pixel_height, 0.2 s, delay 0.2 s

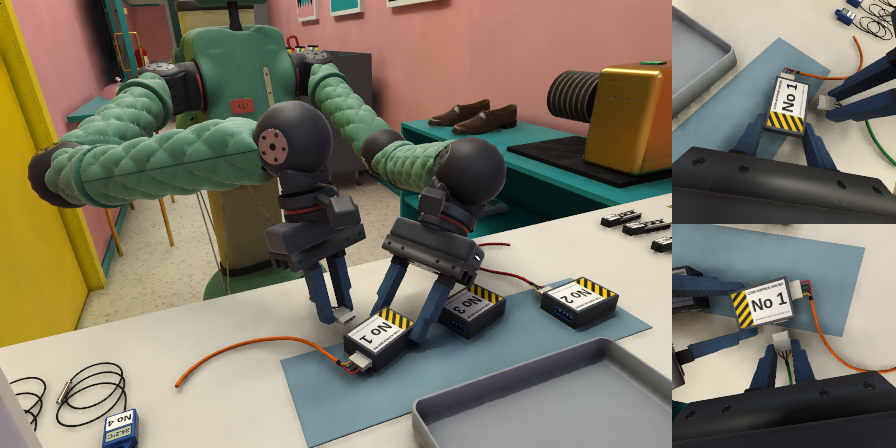R -18 311 421, 17 97 -19, -74 0 -67, 21. L 59 323 405, -49 73 -48, -70 0 72, 50. Camera 343, -2 42 91, 100 5 0

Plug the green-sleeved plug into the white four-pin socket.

R337316020500500500479 L400320019500504500490
